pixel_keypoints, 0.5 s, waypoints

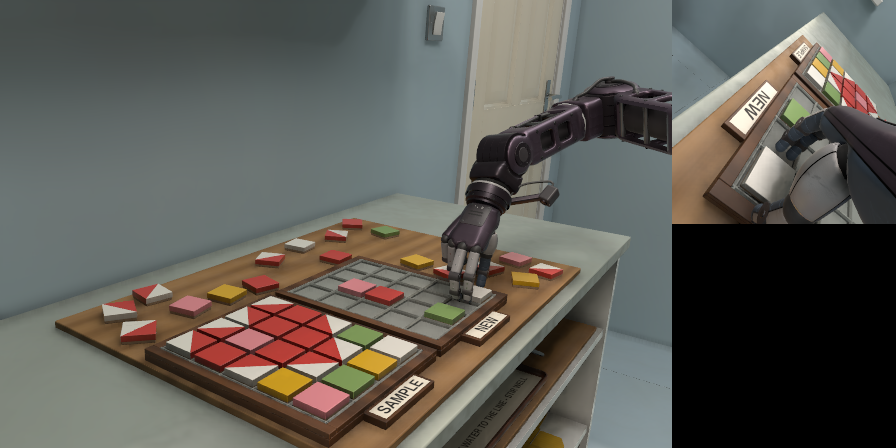R 193 90 894, -4 96 28, -58 20 -79, 51, tips 12 7 105, 20 70 106, 5 71 106, -8 34 51, -18 33 46. Base. Camera 360, 4 -96 -27

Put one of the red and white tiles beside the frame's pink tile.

R646424486647540485627558488t500500500i500500500m500500499r500500504l500500502
